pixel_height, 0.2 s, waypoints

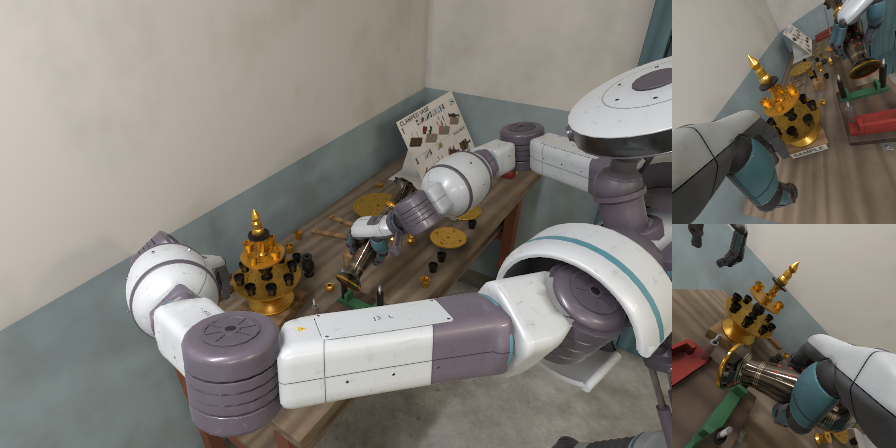R 30 795 1024, -3 96 26, -82 -18 55, 30, tips 21 32 152, 30 84 154, 6 80 153. L -343 780 859, 0 100 0, -20 0 -98, 43, tips 21 -26 153, 30 -89 155, 5 -90 155. Base. Camera 983, -4 56 83, 100 7 0

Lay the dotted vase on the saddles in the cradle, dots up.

R358263189484501511485t502521495i499484496m499495498 L216301203500500500501t500500500i500500500m500500500 B500500500
